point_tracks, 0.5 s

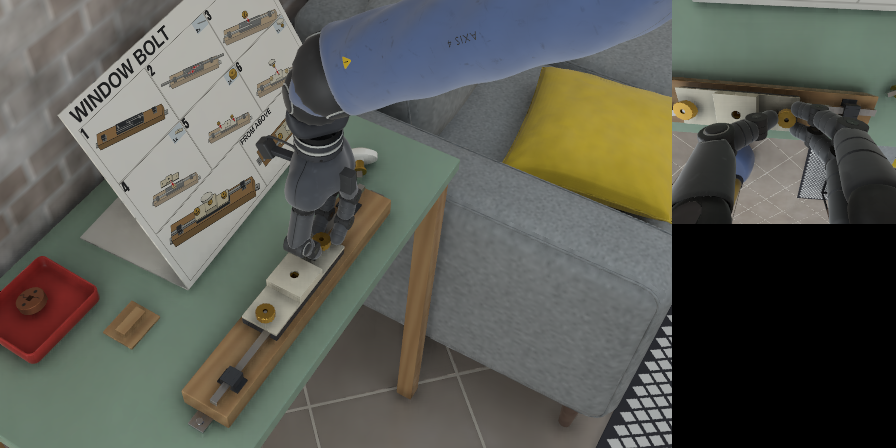R -21 19 1182, 0 64 77, 50 -66 55, 15, tips 0 -19 176, 15 18 177, -15 19 178. Base. Camera 992, 0 -64 -77
0: (318.2, 177.0, 1.090)
1: (312.5, 245.9, 1.173)
2: (325.9, 228.5, 1.192)
3: (0.000, -0.019, 0.176)
4: (0.015, 0.018, 0.177)
5: (-0.015, 0.019, 0.178)
base: (0.000, 0.000, 0.000)

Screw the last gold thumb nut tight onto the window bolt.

0: (318.4, 175.6, 1.090)
1: (311.5, 235.3, 1.183)
2: (326.4, 236.1, 1.182)
3: (0.000, -0.009, 0.173)
4: (0.015, 0.010, 0.175)
5: (-0.015, 0.011, 0.176)
